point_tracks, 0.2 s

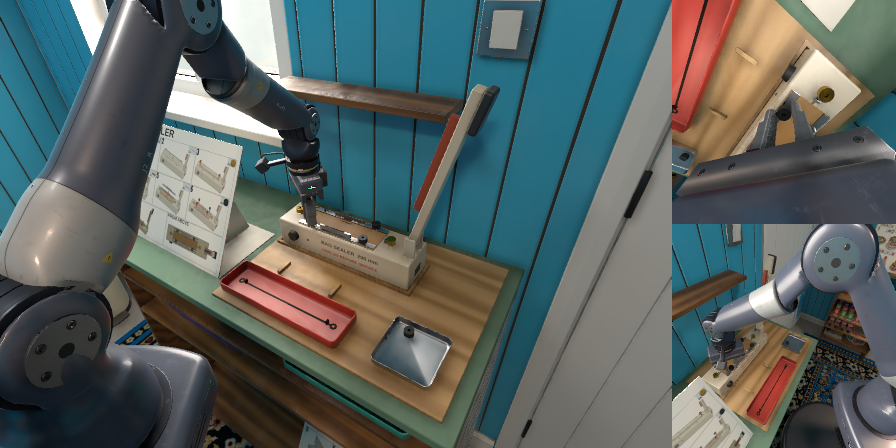R -60 -17 872, 6 81 59, -32 -54 78, 24. Base. Camera 600, -6 -81 -59
0: (303.0, 168.7, 0.802)
1: (311.4, 220.8, 0.855)
2: (306.2, 210.7, 0.889)
base: (0.000, 0.000, 0.000)

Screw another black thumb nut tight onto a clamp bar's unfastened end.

0: (303.5, 169.2, 0.801)
1: (315.1, 219.9, 0.858)
2: (303.2, 212.1, 0.886)
